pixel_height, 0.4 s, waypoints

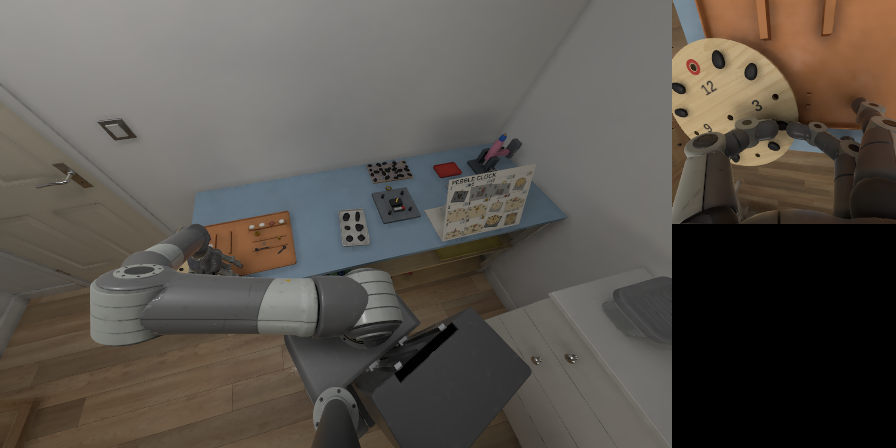R -505 892 343, -16 99 -3, 98 17 14, 9, tips 0 -19 159, 30 95 176, 0 13 160, -30 95 176. Base. Head -34 57. Camera 939, 0 83 55, 100 0 0

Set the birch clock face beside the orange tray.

R214271043502501493491t500518487i500501500m500477486r500500500 E501500
